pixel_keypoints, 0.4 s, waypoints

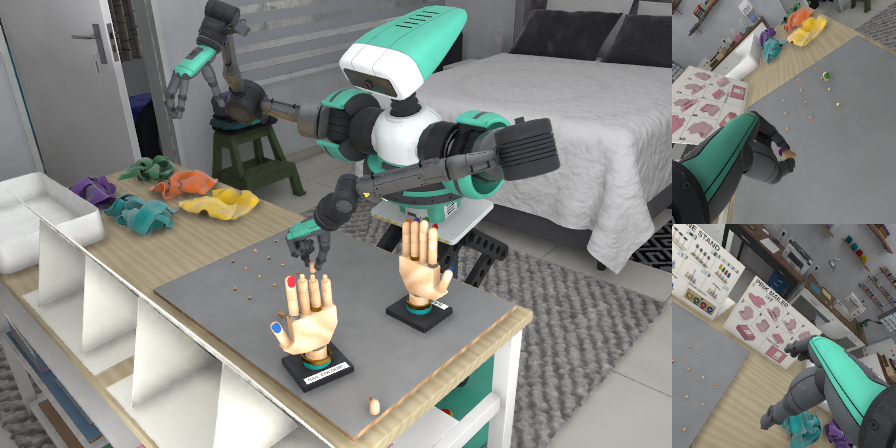R -316 -270 1325, 5 90 44, -72 34 -60, 96, tips 15 -12 123, 21 106 124, 4 106 125, -13 107 122, -28 104 102. L -51 84 1237, 2 88 47, 82 25 -51, 4, tips 15 -33 124, 16 -59 125, 7 -44 63, -10 -42 56, -22 -42 51. Base. Camera 1512, -6 -90 -44

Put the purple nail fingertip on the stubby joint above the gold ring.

R356246500 L471470469478547473470546467t501487496i502512496m500499499r500499499l501501501
